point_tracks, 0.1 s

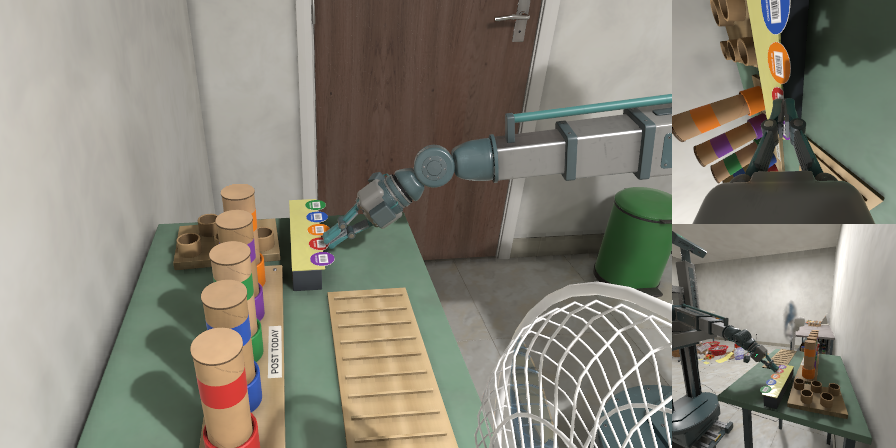R -7 26 1006, -79 56 25, 61 65 45, 0. Base. Camera 599, 0 -86 -51
0: (383.2, 199.8, 0.975)
1: (327.8, 233.4, 1.001)
2: (334.5, 240.3, 1.010)
base: (0.000, 0.000, 0.000)

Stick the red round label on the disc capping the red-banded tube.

0: (372.1, 191.3, 0.963)
1: (324.8, 233.8, 1.000)
2: (333.2, 239.4, 1.008)
